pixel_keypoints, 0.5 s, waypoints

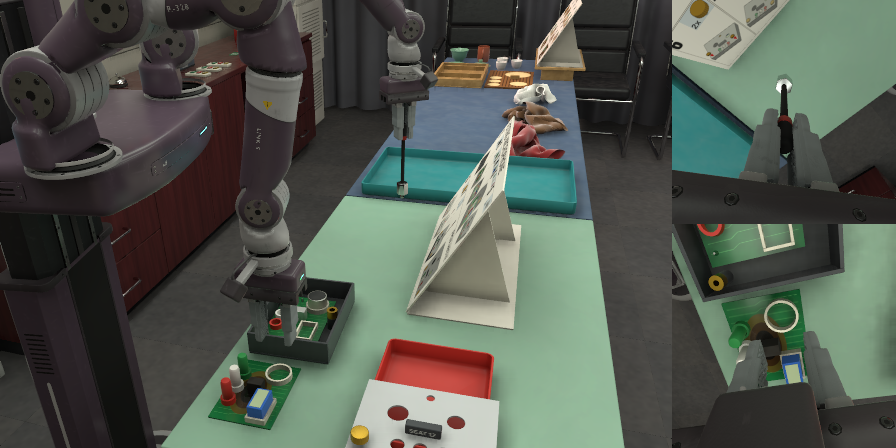R -92 166 921, 3 89 46, 96 10 -26, 36. L 148 -201 1318, 3 90 44, -95 16 -26, 13. Base. Camera 1451, -3 -89 -45

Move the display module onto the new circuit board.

R413631443404728446438738445 L567281499562363501570361498 B500500500
